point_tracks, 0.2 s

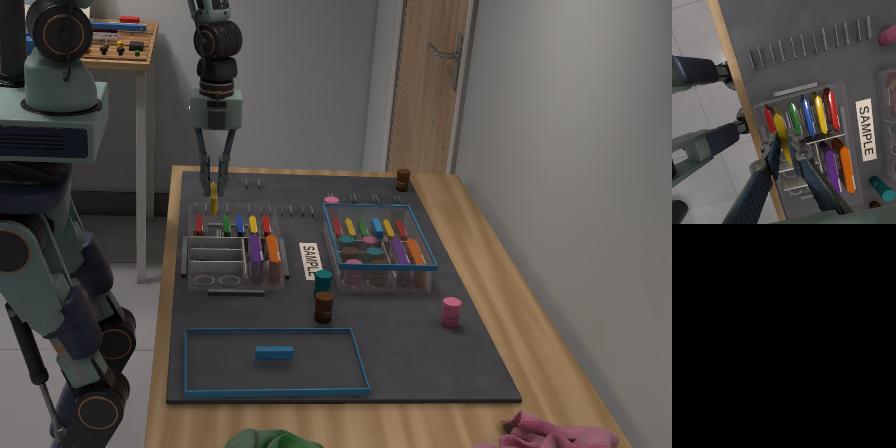R -235 -76 1829, -8 92 39, 99 2 16, 13. Base. Camera 822, 8 -91 -41
0: (214.6, 123.9, 1.782)
1: (204.1, 183.4, 1.826)
2: (221.6, 183.8, 1.831)
base: (0.000, 0.000, 0.000)

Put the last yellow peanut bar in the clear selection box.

0: (214.6, 127.0, 1.784)
1: (204.8, 186.3, 1.829)
2: (220.8, 186.6, 1.834)
